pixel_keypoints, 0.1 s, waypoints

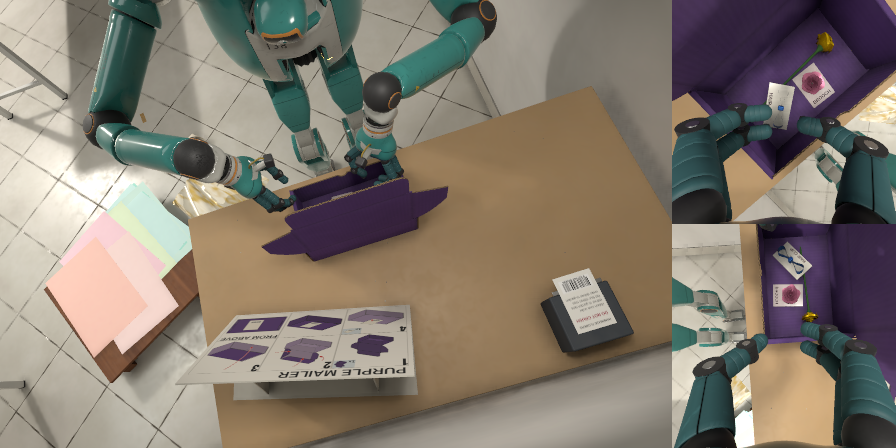R -114 -76 967, 60 18 78, 23 90 -38, 36, tips 0 -27 146, 12 26 146, -12 26 147. L 81 -99 987, -2 62 79, -86 -41 30, 24, tips 0 22 129, 12 -20 130, -12 -20 131. Base. Camera 1022, -18 -31 -93

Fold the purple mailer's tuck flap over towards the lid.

R408426500447433499450462502t500501500i500500500m500500500 L536362483521419483541432481t500500500i500500500m500500500 B500500500
